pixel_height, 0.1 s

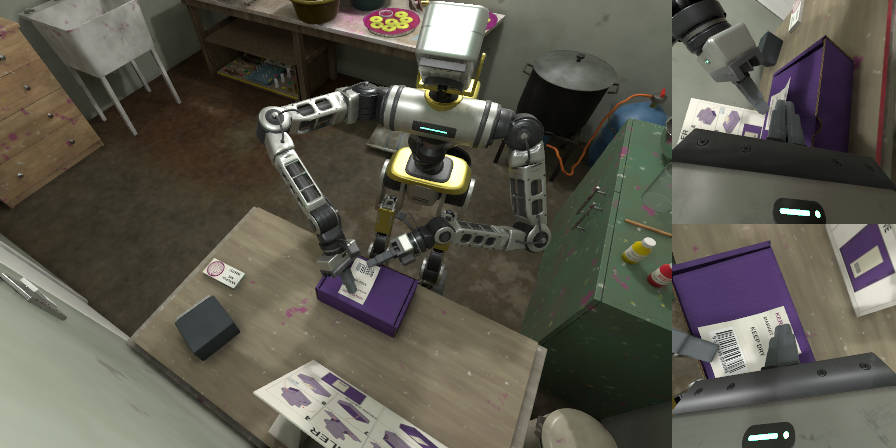R 2 848 419, 31 80 -51, -61 -24 -76, 0. L 60 846 492, -90 31 -29, 20 91 35, 0. Base. Camera 969, -4 80 60, 100 5 0

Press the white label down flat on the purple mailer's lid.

R350288114500500500501 L371264112500500500499 B500500500
